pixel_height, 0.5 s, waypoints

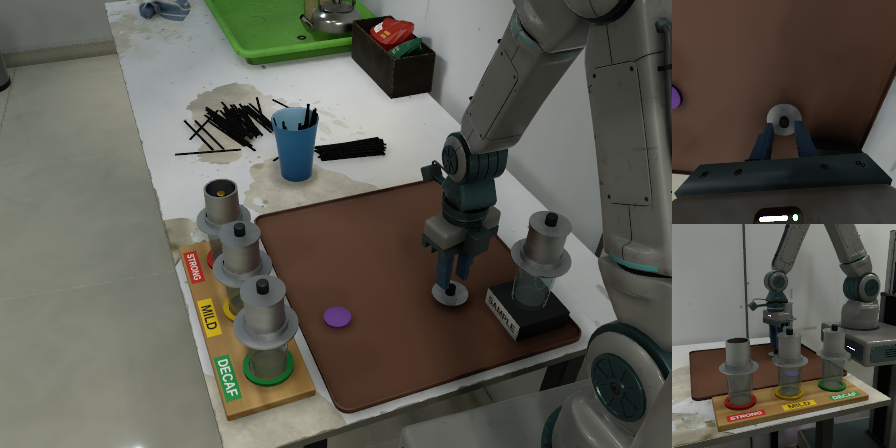R 195 692 736, 0 100 0, 83 0 55, 29. Camera 743, 1 63 78, 100 -2 0

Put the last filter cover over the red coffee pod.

R450284029
